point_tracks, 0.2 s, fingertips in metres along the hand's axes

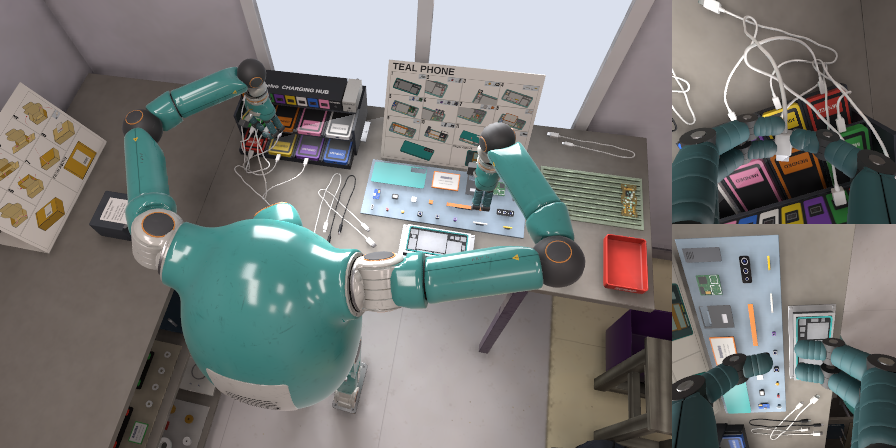R 362 -68 1310, 9 47 88, -21 87 -45, 18, tips 0 -18 129, 12 17 130, -12 17 131. L -203 -265 1511, 3 48 88, -82 -49 30, 7, tips 0 14 129, 12 -7 130, -12 -13 130. Base. Camera 1348, -9 -47 -88
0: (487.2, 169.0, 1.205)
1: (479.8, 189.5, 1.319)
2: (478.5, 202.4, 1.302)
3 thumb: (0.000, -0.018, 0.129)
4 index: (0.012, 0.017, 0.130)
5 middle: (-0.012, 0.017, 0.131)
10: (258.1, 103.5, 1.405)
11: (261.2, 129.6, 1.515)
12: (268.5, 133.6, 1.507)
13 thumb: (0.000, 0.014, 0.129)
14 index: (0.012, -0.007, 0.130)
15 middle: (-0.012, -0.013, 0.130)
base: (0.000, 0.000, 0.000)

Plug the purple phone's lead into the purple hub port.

0: (487.3, 169.0, 1.205)
1: (479.8, 189.4, 1.319)
2: (478.5, 202.4, 1.302)
3 thumb: (0.000, -0.019, 0.129)
10: (263.6, 90.8, 1.437)
11: (266.4, 118.9, 1.543)
12: (272.6, 120.5, 1.540)
13 thumb: (0.000, 0.002, 0.122)
14 index: (0.012, 0.002, 0.125)
15 middle: (-0.012, -0.003, 0.125)
